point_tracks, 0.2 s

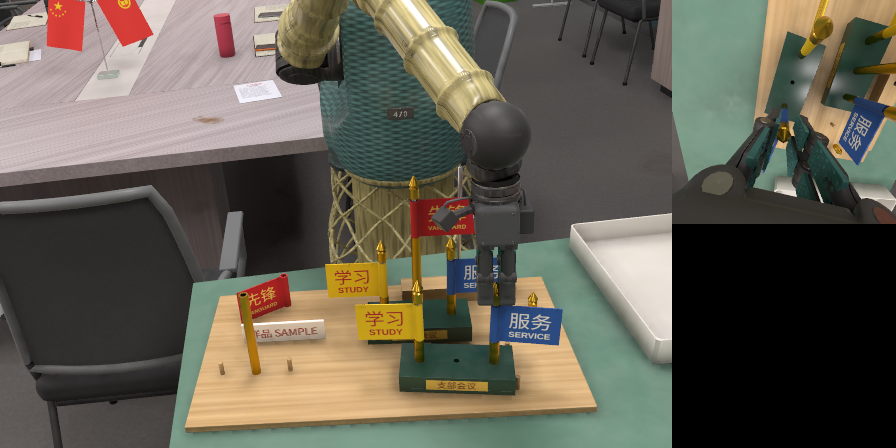R 226 90 1019, 11 87 48, 12 -49 87, 19. Base. Camera 765, -8 -87 -48
0: (494.5, 211.7, 0.962)
1: (495.6, 294.3, 1.002)
2: (493.5, 278.7, 1.036)
base: (0.000, 0.000, 0.000)

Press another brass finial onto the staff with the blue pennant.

0: (494.1, 211.9, 0.962)
1: (495.8, 296.5, 0.998)
2: (493.2, 277.1, 1.040)
